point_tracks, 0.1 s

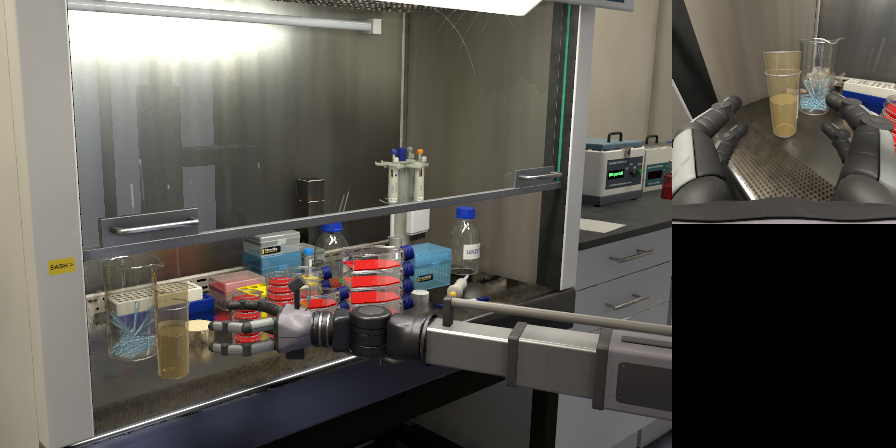R -186 173 1209, -99 -2 10, 11 -19 98, 92, tips 18 -54 147, 18 54 147, -18 54 147, -18 -54 147. Camera 1296, 1 -98 -19
0: (295.1, 327.2, 1.196)
1: (216.4, 336.0, 1.154)
2: (233.4, 314.3, 1.263)
3: (0.018, -0.054, 0.147)
4: (0.018, 0.054, 0.147)
5: (-0.018, 0.054, 0.147)
6: (-0.018, -0.054, 0.147)

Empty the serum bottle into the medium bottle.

0: (294.5, 326.9, 1.197)
1: (215.9, 335.6, 1.156)
2: (233.1, 314.0, 1.265)
